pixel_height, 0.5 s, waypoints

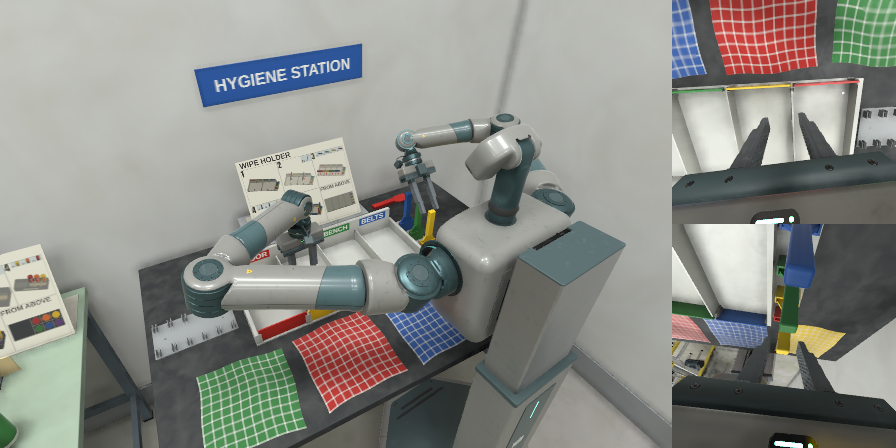R 307 803 1152, 29 76 -58, 89 0 45, 46. L -127 830 856, 0 100 0, -85 0 -52, 52. Base. Camera 982, -2 60 80, 100 4 0

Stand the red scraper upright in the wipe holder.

R425190229501483503500 L304273152501500501500 B501499500
